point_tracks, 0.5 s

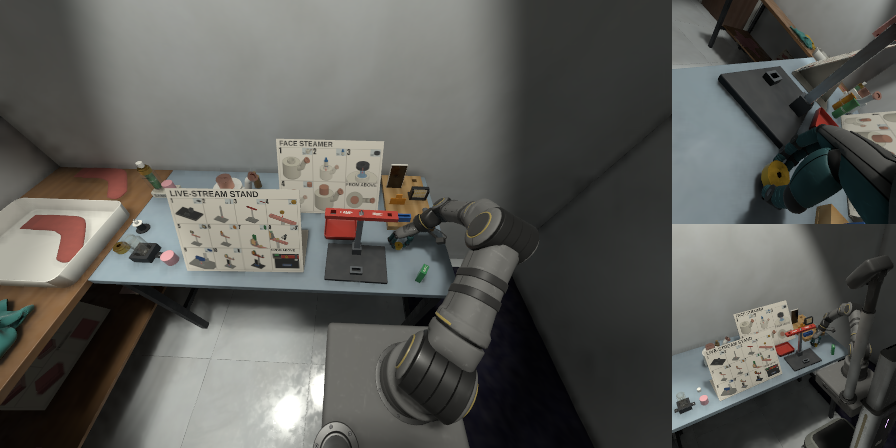R 239 80 850, 0 62 78, -100 -2 2, 24, tips 13 21 104, 20 58 105, 5 57 105. Base. Head 2 52. Camera 1543, 0 -62 -78
0: (405.9, 224.5, 0.756)
1: (403.8, 244.2, 0.849)
2: (392.2, 243.9, 0.850)
3: (0.013, 0.021, 0.104)
4: (0.020, 0.058, 0.105)
5: (0.005, 0.057, 0.105)
base: (0.000, 0.000, 0.000)
head: (0.039, 0.900)

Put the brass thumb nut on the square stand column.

0: (406.9, 222.5, 0.747)
1: (402.7, 242.6, 0.841)
2: (394.9, 242.4, 0.841)
3: (0.015, 0.037, 0.100)
4: (0.019, 0.049, 0.103)
5: (0.005, 0.049, 0.102)
head: (0.037, 0.897)
